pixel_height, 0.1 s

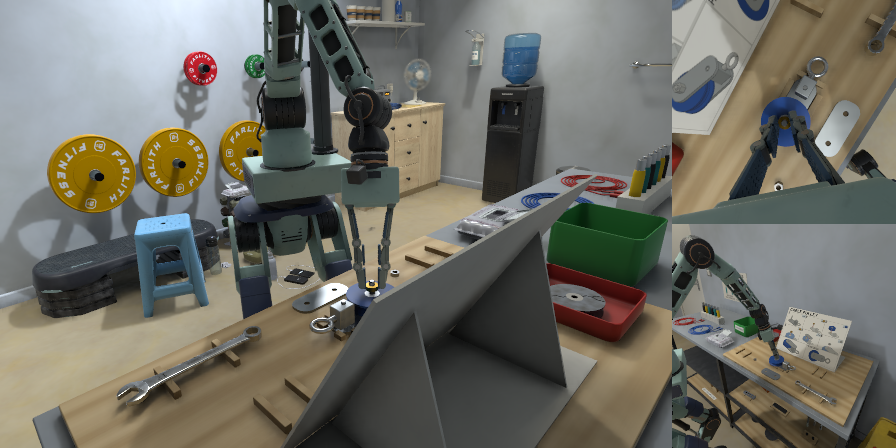R 48 343 664, -1 95 -32, -100 0 5, 20. Base. Camera 424, -1 35 94, 100 4 0

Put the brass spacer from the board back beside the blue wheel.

R371278074500500500480 B500500500
